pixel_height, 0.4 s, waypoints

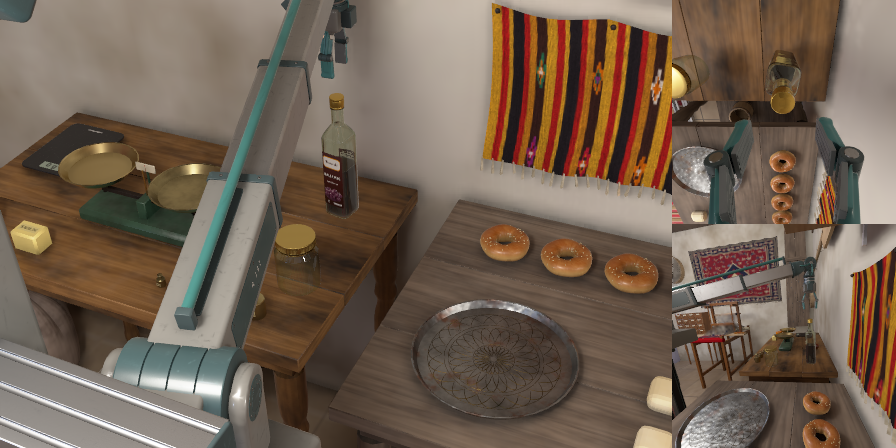R -42 839 1663, 1 100 0, 39 0 92, 58. Camera 1202, -3 60 80, 100 5 0

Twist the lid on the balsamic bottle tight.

R334063365500500500500
